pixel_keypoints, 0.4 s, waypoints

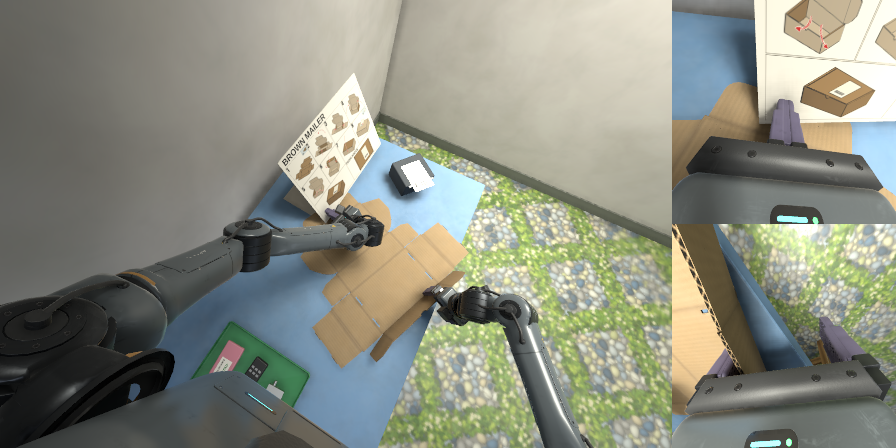R 330 260 824, -7 28 96, 62 76 -18, 94. L -23 -40 911, -61 -32 72, 67 -69 26, 0. Base. Camera 1673, 0 -36 -93

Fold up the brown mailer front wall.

R617618496587598498613642490 L515498500496478502490487499 B500500500
